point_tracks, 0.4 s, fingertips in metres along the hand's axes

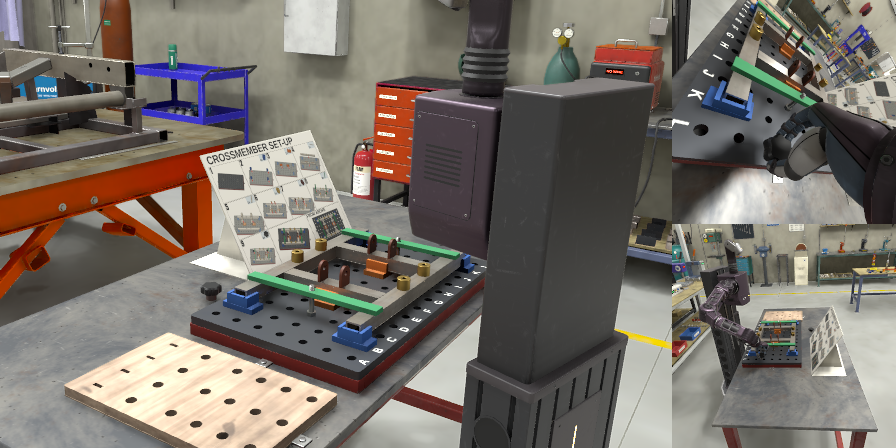R 249 21 1661, -3 95 31, -85 14 -51, 31, tips 12 17 104, 19 61 105, 5 61 105, -8 35 47, -18 35 43. Base. Camera 588, 3 -95 -31
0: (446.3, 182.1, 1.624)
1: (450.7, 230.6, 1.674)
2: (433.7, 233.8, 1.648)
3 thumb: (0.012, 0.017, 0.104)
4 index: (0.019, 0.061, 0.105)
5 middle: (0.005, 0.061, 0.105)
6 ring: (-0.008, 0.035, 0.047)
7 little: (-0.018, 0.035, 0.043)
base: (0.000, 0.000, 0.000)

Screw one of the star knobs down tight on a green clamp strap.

0: (447.4, 182.4, 1.626)
1: (449.2, 231.3, 1.672)
2: (437.1, 233.5, 1.654)
3 thumb: (0.014, 0.039, 0.098)
4 index: (0.018, 0.050, 0.103)
5 middle: (0.005, 0.050, 0.102)
6 ring: (-0.009, 0.034, 0.047)
base: (0.002, 0.011, 0.000)
